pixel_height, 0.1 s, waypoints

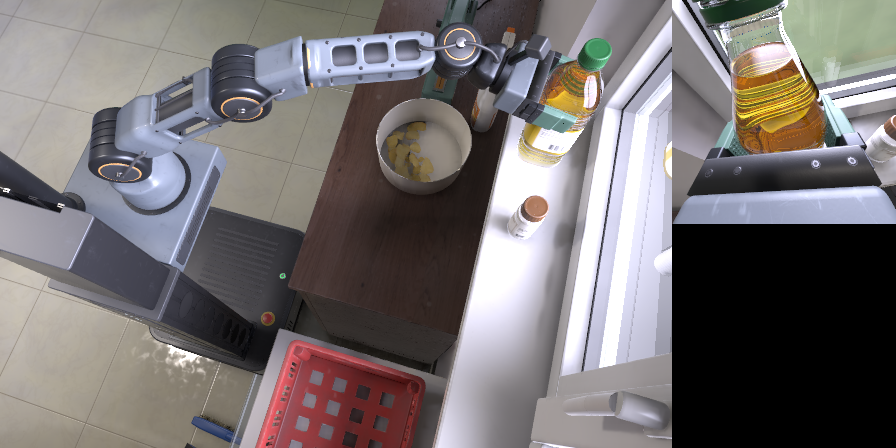R 305 727 453, 91 17 -37, -38 0 -93, 77. Camera 1237, -7 94 34, 100 7 0

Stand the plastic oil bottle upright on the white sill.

R570097511499500501492
